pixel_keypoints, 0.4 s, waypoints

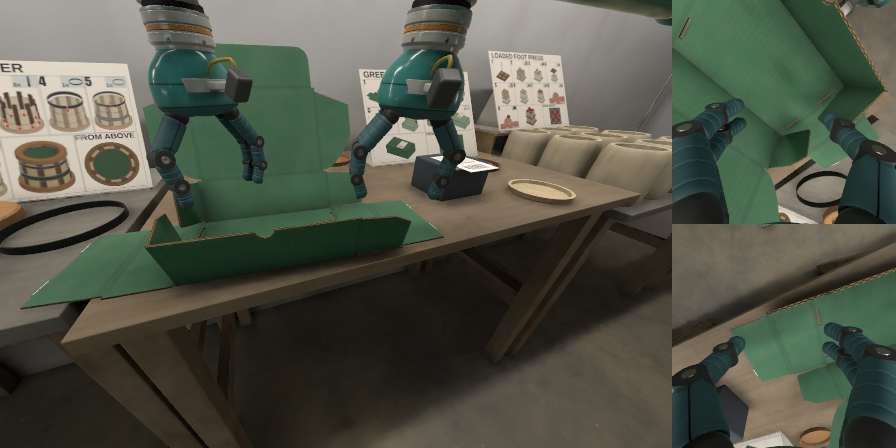R 85 -51 307, -7 84 54, -100 -7 -3, 86, tips 0 -52 146, 12 51 147, -12 51 146. L -159 -58 314, 0 85 53, -54 44 -72, 85, tips 0 52 146, 12 -50 146, -12 -50 147. Base. Head -15 31. Camera 993, 0 -86 -52

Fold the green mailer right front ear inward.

R650312363657487364566475393t500501500i500501500m500500500 L380374631368521609427474600t500500500i500500500m500499500 B500500500 E501500
